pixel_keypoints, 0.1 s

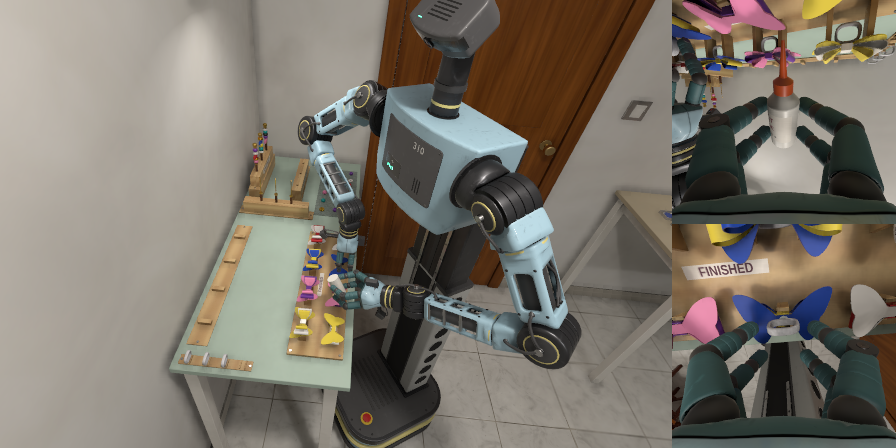R 33 127 1237, -5 75 66, 15 -65 74, 50, tips 18 -34 131, 19 32 131, -19 27 132, -19 -27 132. L 9 179 1037, -88 -8 47, -43 56 -71, 27, tips 19 21 131, 19 -22 131, -19 -22 131, -19 21 131. Base. Camera 963, 7 -76 -65

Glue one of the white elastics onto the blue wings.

R511516500507565503510546497t500502500i500498500m500504500r500497500 L542604500500599505505588495t500496499i503507499m501507498r500493498 B500500500
